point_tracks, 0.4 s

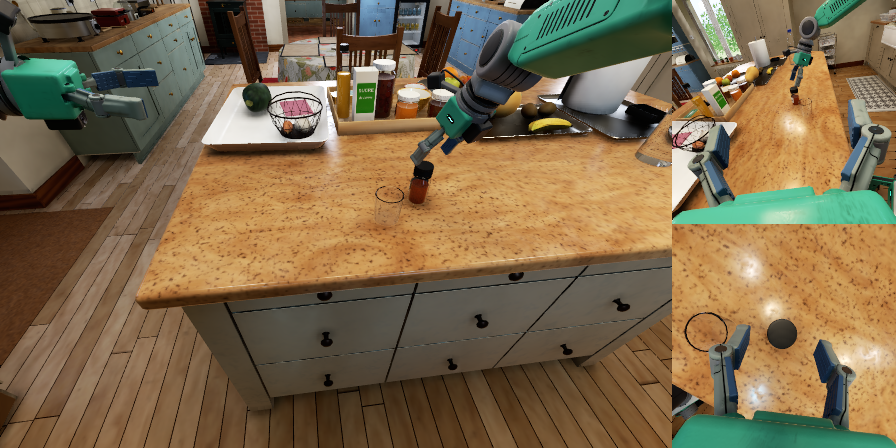R 199 -146 594, -23 40 89, 86 -34 38, 72. L -252 -181 393, 93 -12 33, 33 63 -70, 116. Camera 422, 0 -74 -68
0: (468.4, 108.7, 0.487)
1: (414.2, 158.0, 0.576)
2: (447.1, 146.9, 0.611)
10: (38.7, 87.5, 0.353)
11: (144.3, 108.0, 0.345)
12: (156.0, 76.8, 0.440)

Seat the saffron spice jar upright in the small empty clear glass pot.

0: (455.9, 129.6, 0.524)
1: (406.3, 172.2, 0.613)
2: (438.0, 161.3, 0.648)
10: (39.6, 87.6, 0.353)
11: (145.0, 108.1, 0.346)
12: (156.5, 76.9, 0.441)
